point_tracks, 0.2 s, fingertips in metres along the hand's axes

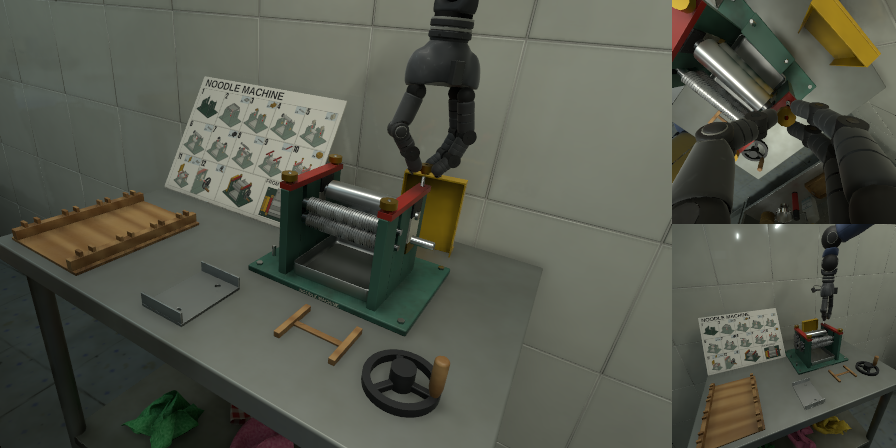R 144 -101 662, -9 91 41, 97 0 23, 12, tips 0 -19 176, 15 17 178, -15 15 178. Camera 1193, 8 -91 -42
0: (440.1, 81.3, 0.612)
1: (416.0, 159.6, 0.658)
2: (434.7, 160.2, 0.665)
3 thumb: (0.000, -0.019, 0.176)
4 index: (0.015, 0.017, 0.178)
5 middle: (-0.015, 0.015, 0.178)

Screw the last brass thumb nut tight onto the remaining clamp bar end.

0: (439.3, 80.8, 0.618)
1: (419.0, 158.7, 0.665)
2: (430.6, 159.0, 0.669)
3 thumb: (0.000, -0.010, 0.173)
4 index: (0.015, 0.009, 0.175)
5 middle: (-0.015, 0.008, 0.175)
